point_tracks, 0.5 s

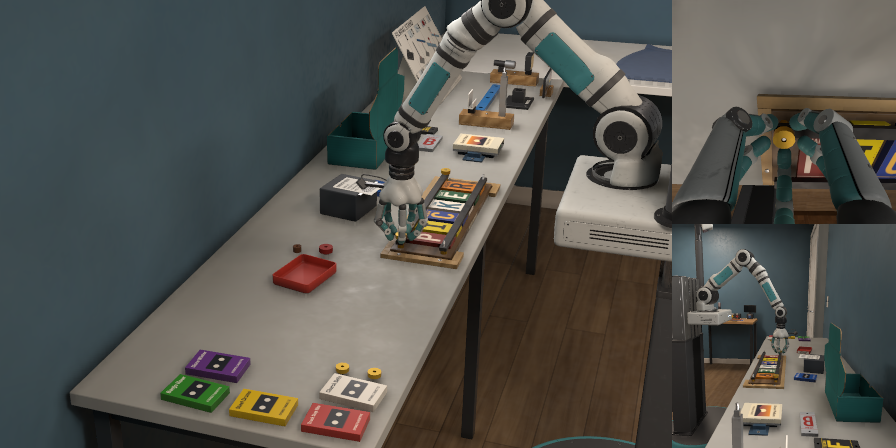R 155 22 2398, 1 91 42, 95 -14 28, 34, tips 0 -25 147, 24 -8 147, 15 20 146, -14 21 147, -24 -8 146. Base. Camera 1078, -1 -91 -42
0: (400.4, 186.1, 2.347)
1: (389.1, 233.9, 2.390)
2: (410.3, 230.5, 2.405)
3: (0.000, -0.025, 0.147)
4: (0.024, -0.008, 0.147)
5: (0.015, 0.020, 0.146)
6: (-0.014, 0.021, 0.147)
7: (-0.024, -0.008, 0.146)
base: (0.000, 0.000, 0.000)

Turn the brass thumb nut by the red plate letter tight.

0: (400.7, 185.9, 2.347)
1: (398.1, 236.9, 2.374)
2: (401.8, 227.5, 2.421)
4: (0.023, -0.007, 0.147)
5: (0.015, 0.021, 0.147)
6: (-0.015, 0.021, 0.147)
